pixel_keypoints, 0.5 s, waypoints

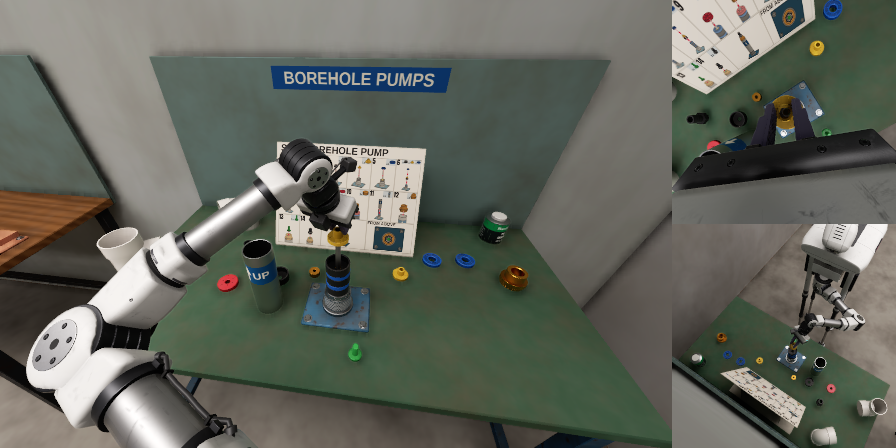R 6 7 590, 24 43 87, 88 28 -38, 23. Base. Head 5 36. Camera 648, 0 -81 -59

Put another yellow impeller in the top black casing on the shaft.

R487477525496510518508517524 B500500500
